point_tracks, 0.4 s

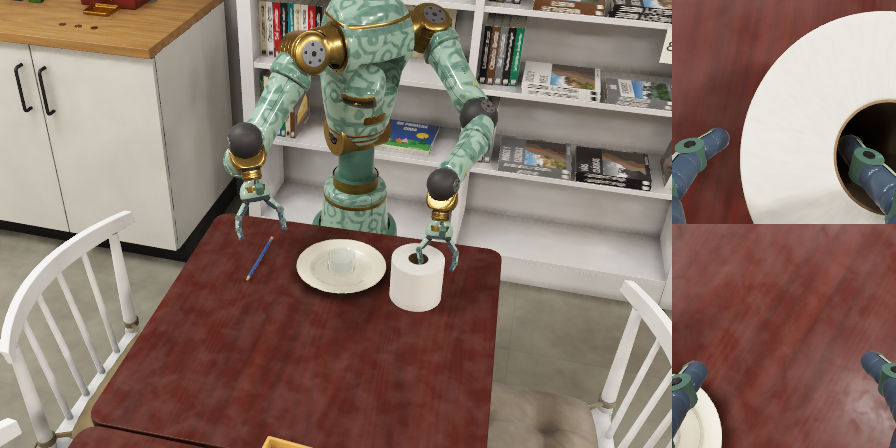R -139 13 1447, 18 98 10, -93 20 -31, 72, tips 0 -42 96, 0 41 97. L 211 88 1611, -6 99 12, -99 -7 9, 52, tips 0 31 97, 0 -31 97. Camera 1798, 1 -83 -56
0: (249.3, 167.0, 1.435)
1: (284.6, 225.0, 1.461)
2: (237.5, 234.9, 1.432)
3: (0.000, -0.042, 0.096)
4: (0.000, 0.041, 0.097)
10: (440.0, 208.2, 1.597)
11: (418.4, 263.8, 1.614)
12: (452.7, 266.5, 1.608)
13: (0.000, 0.031, 0.097)
14: (0.000, -0.031, 0.097)

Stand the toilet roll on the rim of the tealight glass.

0: (249.3, 167.0, 1.435)
1: (284.8, 224.9, 1.461)
2: (237.3, 234.9, 1.432)
4: (0.000, 0.042, 0.097)
10: (440.1, 208.2, 1.597)
11: (422.0, 264.0, 1.614)
12: (449.3, 266.1, 1.609)
13: (0.000, 0.023, 0.097)
14: (0.000, -0.023, 0.097)
